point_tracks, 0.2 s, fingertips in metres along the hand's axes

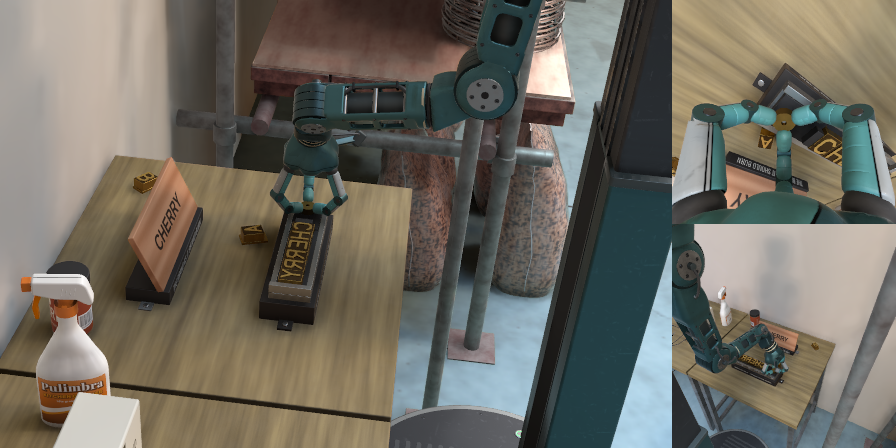R -48 -24 1795, -7 83 55, 0 55 -83, 21, tips 0 -19 135, 16 9 135, -16 9 136. Camera 1791, 6 -83 -56
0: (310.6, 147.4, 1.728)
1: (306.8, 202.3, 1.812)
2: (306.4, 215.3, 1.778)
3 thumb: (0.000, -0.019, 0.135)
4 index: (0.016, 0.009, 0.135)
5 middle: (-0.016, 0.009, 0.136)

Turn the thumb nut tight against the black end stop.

0: (310.2, 147.5, 1.728)
1: (310.1, 205.2, 1.805)
2: (302.6, 212.1, 1.785)
3 thumb: (0.000, -0.007, 0.128)
4 index: (0.000, 0.000, 0.123)
5 middle: (0.001, 0.000, 0.122)
